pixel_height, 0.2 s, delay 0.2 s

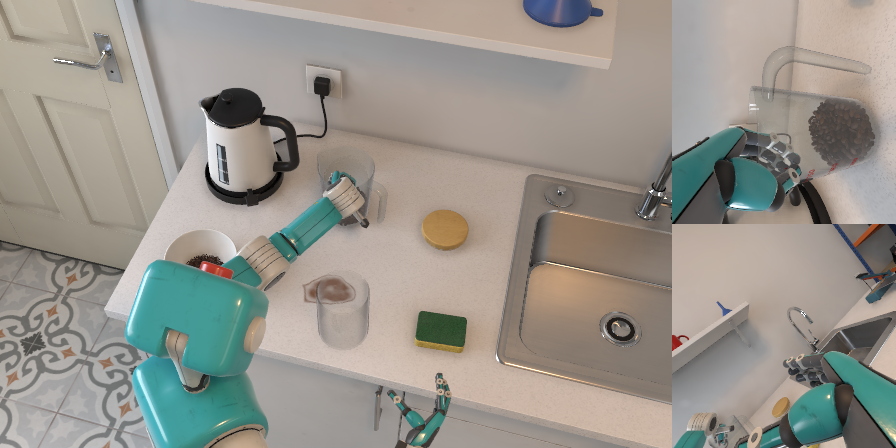R 105 1051 521, -32 -14 94, 95 -3 32, 63, tips 10 -8 81, 14 69 82, 3 70 83, -8 70 80, -19 69 68. L -16 1202 1028, -41 86 29, -45 9 -89, 0, tips 12 -30 78, 17 -38 81, 3 -39 80, -8 -40 80, -18 -41 72. Camera 1320, -1 78 62, 100 1 0

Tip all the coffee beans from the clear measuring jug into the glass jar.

R415386268500500500500 L336195118500500500500t499488494i496510496m500503499r500503500l500502500
